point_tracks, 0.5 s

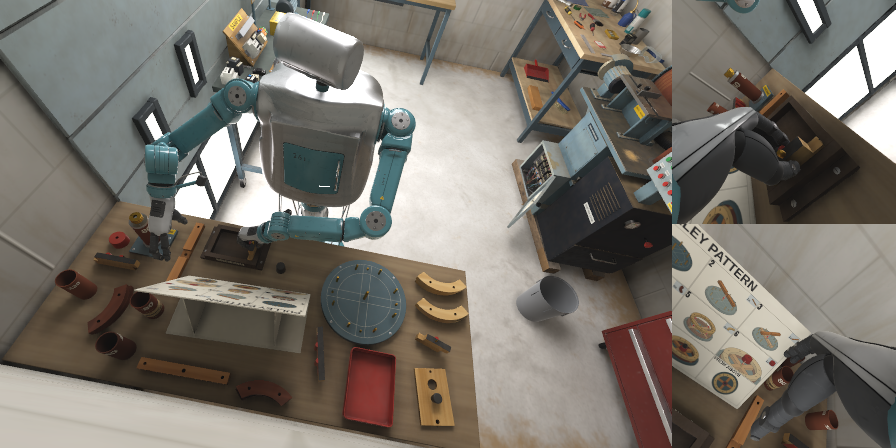R -445 40 829, -12 54 83, -16 82 -55, 96, tips 15 -12 123, 21 106 124, 4 106 125. L -292 73 1064, -14 52 84, 98 21 3, 17, tips 16 -32 124, 21 -65 125, 4 -62 125. Base. Camera 1877, 11 -54 -83
0: (157.4, 212.6, 0.729)
1: (183.0, 220.4, 0.861)
2: (163.7, 255.9, 0.797)
3: (0.015, -0.012, 0.123)
4: (0.021, 0.106, 0.124)
5: (0.004, 0.106, 0.125)
10: (249.0, 226.3, 0.963)
11: (257.6, 244.7, 1.065)
12: (247.4, 242.5, 1.064)
13: (0.016, -0.032, 0.124)
14: (0.021, -0.065, 0.125)
15: (0.004, -0.062, 0.125)
base: (0.000, 0.000, 0.000)

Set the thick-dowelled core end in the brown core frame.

0: (157.4, 212.6, 0.729)
1: (181.2, 223.8, 0.854)
2: (165.9, 251.9, 0.804)
3: (0.015, 0.005, 0.124)
4: (0.021, 0.088, 0.125)
5: (0.004, 0.089, 0.125)
10: (249.0, 226.2, 0.963)
11: (258.1, 244.9, 1.065)
12: (247.0, 242.5, 1.064)
13: (0.016, -0.030, 0.124)
14: (0.021, -0.067, 0.125)
15: (0.004, -0.063, 0.125)
